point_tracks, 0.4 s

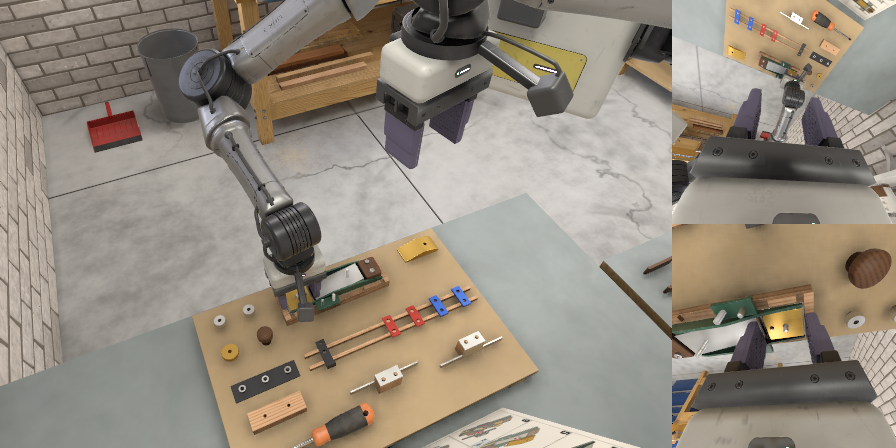R -70 124 867, 0 65 76, -91 31 -27, 51. L 89 -88 476, 0 65 76, -79 47 -40, 52. Base. Camera 808, 0 -65 -76
0: (292.2, 251.0, 0.776)
1: (314.7, 284.1, 0.877)
2: (278.0, 297.7, 0.858)
10: (445.2, 18.3, 0.385)
11: (397.5, 149.9, 0.462)
12: (448.9, 121.7, 0.491)
base: (0.000, 0.000, 0.000)

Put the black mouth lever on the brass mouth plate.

0: (305.4, 266.8, 0.726)
1: (324.8, 301.3, 0.825)
2: (291.6, 314.0, 0.808)
10: (445.3, 17.9, 0.385)
11: (397.6, 149.6, 0.462)
12: (449.0, 121.4, 0.491)
